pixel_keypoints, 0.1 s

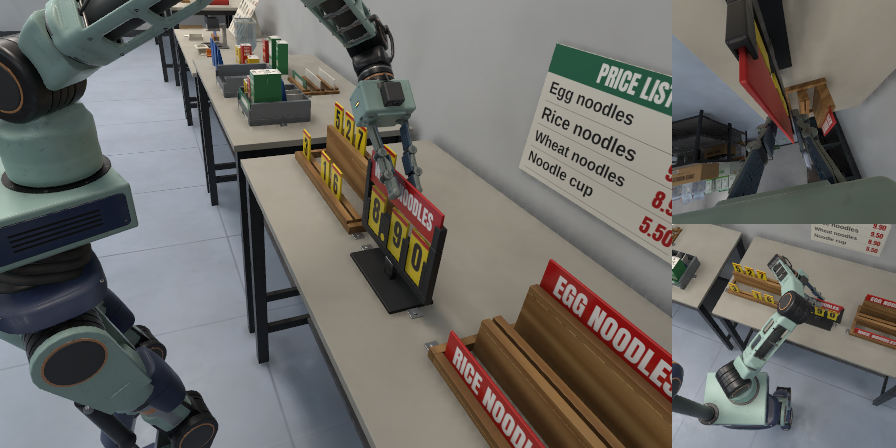R 114 -67 761, 21 96 -19, 93 -14 33, 28. Base. Camera 1377, 5 -84 -54

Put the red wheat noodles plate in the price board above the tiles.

R549338498 B500500500
